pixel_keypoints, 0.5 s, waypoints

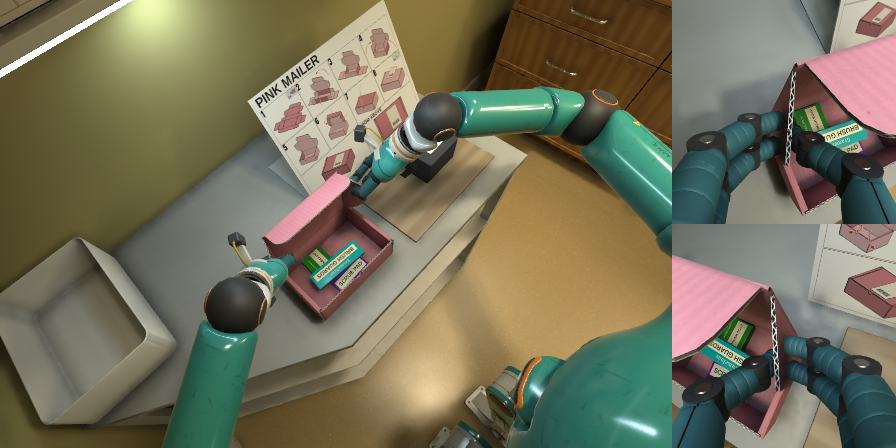R 44 -73 746, -47 38 79, 32 -76 56, 0, tips 0 -7 144, 12 6 146, -12 7 146. L -116 75 684, 3 -11 99, 91 -41 -7, 0, tips 0 7 145, 12 -7 146, -12 -8 146. Base. Camera 792, -10 -46 -88

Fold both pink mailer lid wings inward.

R555433487514464493521454497t500522487i500483492m500482491 L449583512451547507444559505t500477486i500517492m500520490 B500500500
